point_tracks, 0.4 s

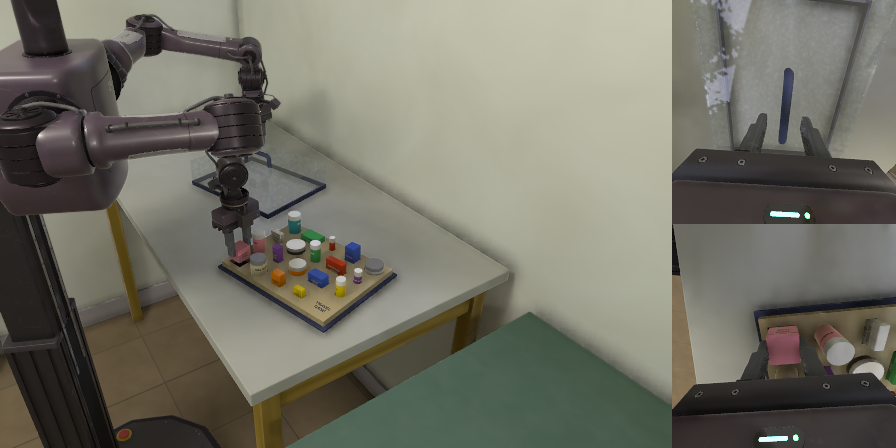R -241 59 1281, -1 86 51, 66 -38 65, 38. L -255 -258 1637, -2 86 51, -62 39 -68, 44. Base. Camera 771, 2 -86 -51
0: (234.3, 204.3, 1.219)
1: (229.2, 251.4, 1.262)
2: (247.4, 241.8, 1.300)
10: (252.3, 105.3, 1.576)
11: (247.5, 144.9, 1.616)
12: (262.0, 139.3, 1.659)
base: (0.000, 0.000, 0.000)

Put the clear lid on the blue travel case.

0: (234.4, 205.0, 1.218)
1: (230.1, 251.8, 1.262)
2: (246.8, 242.9, 1.296)
10: (252.3, 106.3, 1.578)
11: (247.5, 145.9, 1.618)
12: (261.9, 140.2, 1.661)
